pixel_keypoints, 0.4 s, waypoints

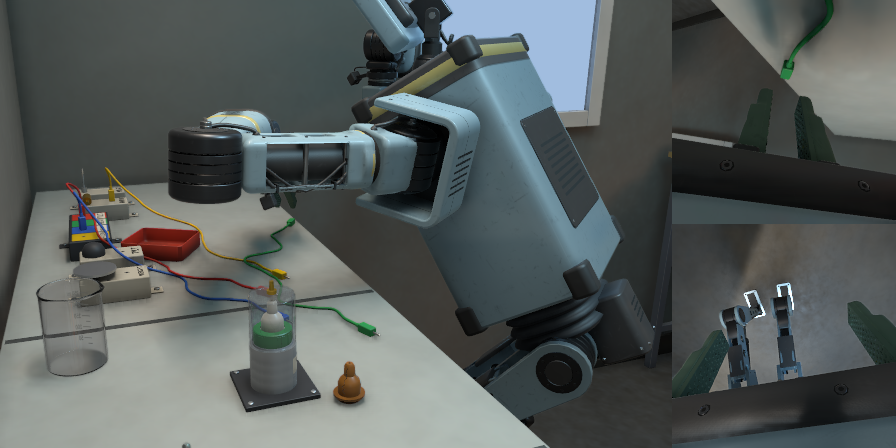R 103 -198 1551, -1 96 29, 49 -25 83, 110. L -104 -47 1363, 17 49 86, -97 -7 23, 22. Base. Camera 1273, 1 -96 -29

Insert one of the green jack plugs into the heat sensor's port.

R545293500 L441448538444491535463493536 B500500500
